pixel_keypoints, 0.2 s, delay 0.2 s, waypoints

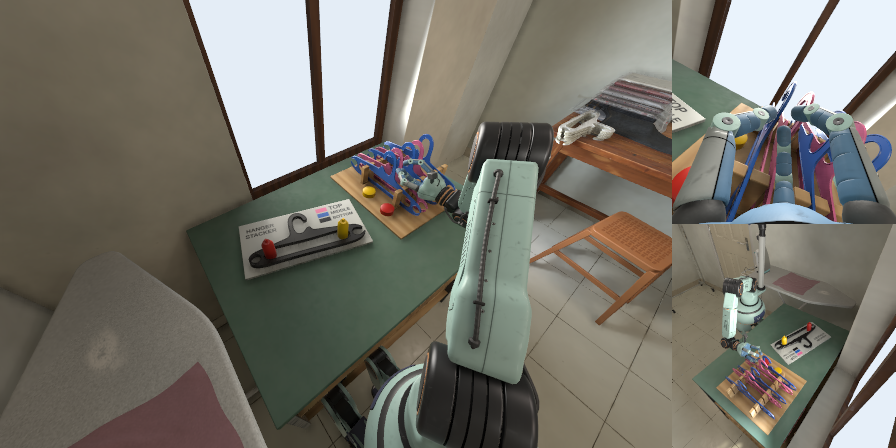R 230 -186 831, -67 -61 42, 74 -51 43, 20, tips 0 -18 147, 16 9 146, -16 9 146. Base. Camera 668, 0 -66 -75

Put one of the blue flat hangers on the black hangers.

R593444505562418507568412502t500500500i500500500m501500500 B500500500
